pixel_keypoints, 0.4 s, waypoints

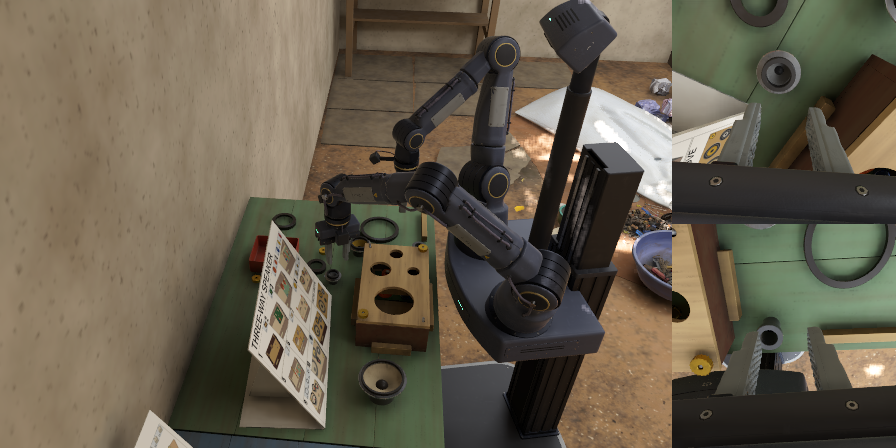R 190 -58 1755, -1 79 61, 6 -61 79, 37. L 4 91 1681, 0 79 61, 94 -21 28, 37. Base. Camera 1209, 1 -79 -61

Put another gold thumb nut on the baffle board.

R559393516562454518551440514 L490475554496517558485532546 B500500500
